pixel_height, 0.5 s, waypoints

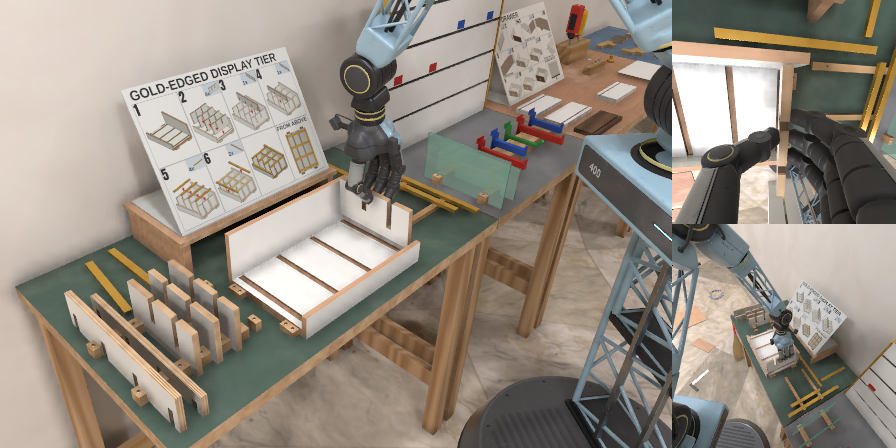R 96 631 1098, 9 99 12, 68 -15 72, 6, tips 0 -16 175, 30 14 178, 0 14 178, -30 14 178. Base. Camera 768, 2 55 84, 100 -3 0

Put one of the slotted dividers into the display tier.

R371197120500500501494t500518492i500491497m500490496r500491496 B500500500
